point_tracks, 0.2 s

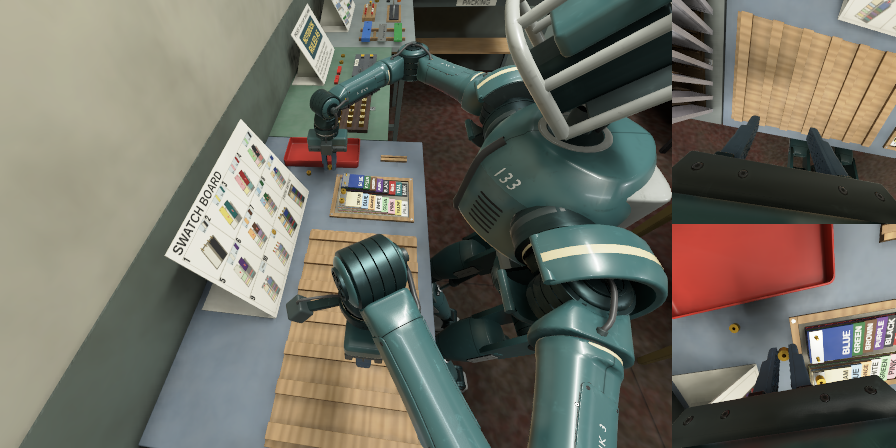R -19 -182 951, 5 61 79, 100 3 -8, 14. L 46 174 474, 6 61 79, 13 -79 60, 66. Base. Camera 1515, -5 -61 -79
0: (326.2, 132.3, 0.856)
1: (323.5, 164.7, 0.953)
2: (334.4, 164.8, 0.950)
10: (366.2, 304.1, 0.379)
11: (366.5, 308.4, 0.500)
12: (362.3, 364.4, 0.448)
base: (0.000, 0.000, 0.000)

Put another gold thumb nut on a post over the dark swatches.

0: (328.4, 134.9, 0.850)
1: (327.9, 168.3, 0.943)
2: (333.9, 166.3, 0.947)
10: (366.2, 304.3, 0.379)
11: (366.5, 308.5, 0.500)
12: (362.3, 364.6, 0.448)
